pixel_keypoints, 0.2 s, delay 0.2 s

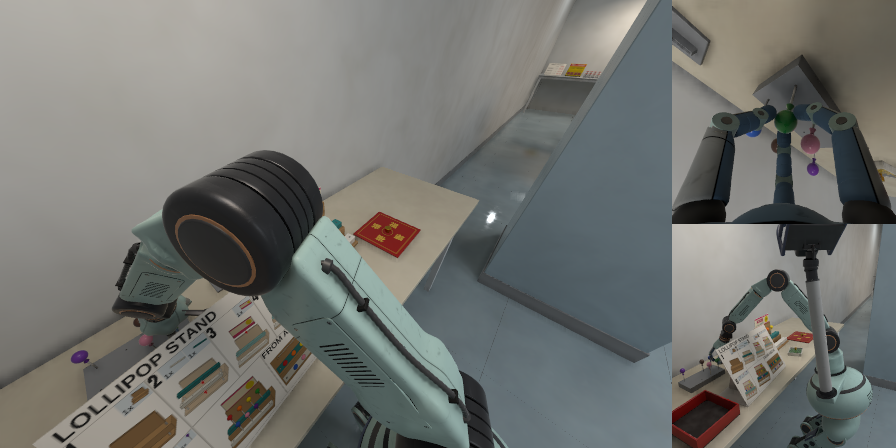R -426 258 589, -37 54 75, -41 63 -66, 24, tips 0 -19 147, 18 11 146, -18 10 147. Base. Camera 670, 0 -77 -63

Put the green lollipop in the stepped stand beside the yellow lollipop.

R327629500341640490332653510t500512495i486491493m515492493
